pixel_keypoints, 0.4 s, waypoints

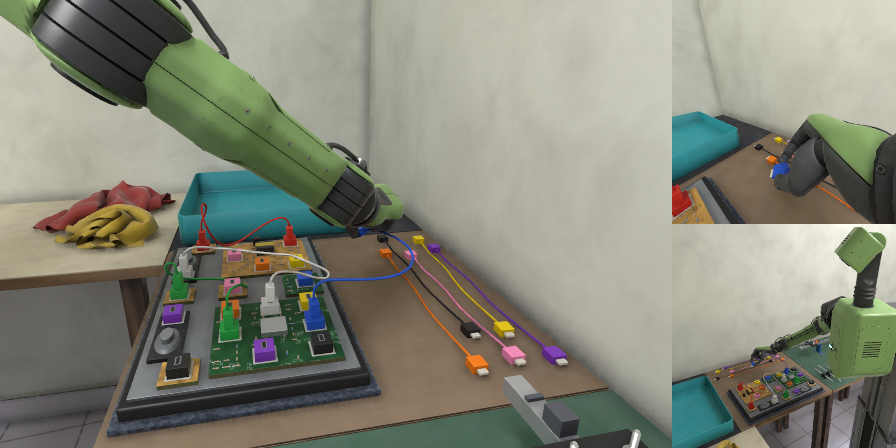R 44 4 760, -19 50 84, 81 -41 42, 7, tips 12 30 124, 16 60 126, 7 45 63, -10 43 56. Base. Camera 359, -1 -95 -32

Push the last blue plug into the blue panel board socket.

R559502531539530550551528538t504511497i501489496m500500500r500499501
